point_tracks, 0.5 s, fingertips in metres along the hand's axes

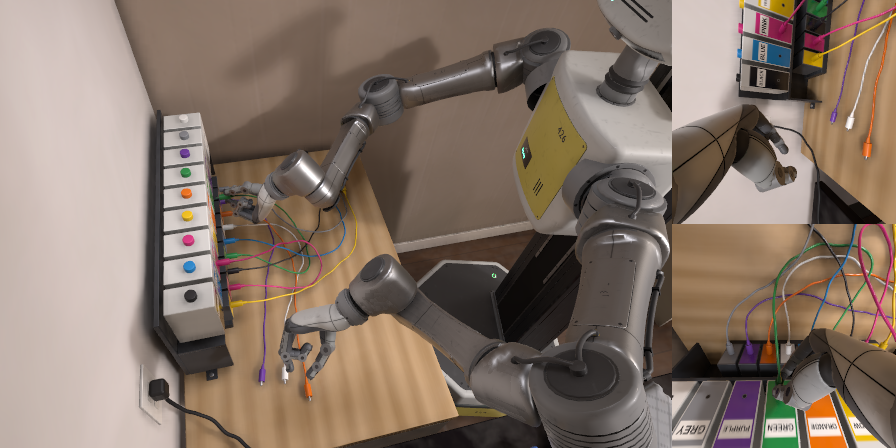R -260 -65 1062, -94 -17 29, 3 82 58, 2, tips 16 38 134, 18 62 136, 7 49 67, -11 46 60. L -64 262 793, -23 95 20, 96 25 -14, 12, tips 15 -31 134, 16 -70 136, 6 -47 80, -11 -43 71. Base. Camera 966, 4 -61 -79
0: (273.0, 204.0, 1.027)
1: (227.9, 192.6, 1.056)
2: (229.5, 200.0, 1.068)
3 thumb: (0.016, 0.038, 0.134)
4 index: (0.018, 0.062, 0.136)
5 middle: (0.007, 0.049, 0.067)
6 ring: (-0.011, 0.046, 0.060)
10: (313.9, 306.4, 0.769)
11: (307.9, 369.4, 0.791)
12: (291.6, 364.2, 0.795)
13 thumb: (0.015, -0.031, 0.134)
14 index: (0.016, -0.070, 0.136)
15 middle: (0.006, -0.047, 0.080)
16 ring: (-0.011, -0.043, 0.071)
base: (0.000, 0.000, 0.000)

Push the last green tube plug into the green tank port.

0: (267.0, 205.2, 1.024)
1: (222.0, 193.9, 1.053)
2: (223.4, 200.9, 1.064)
3 thumb: (0.019, 0.051, 0.130)
4 index: (0.020, 0.048, 0.131)
6 ring: (-0.011, 0.045, 0.061)
10: (313.9, 306.5, 0.769)
11: (307.9, 369.5, 0.791)
12: (291.6, 364.3, 0.795)
13 thumb: (0.016, -0.031, 0.134)
14 index: (0.016, -0.069, 0.136)
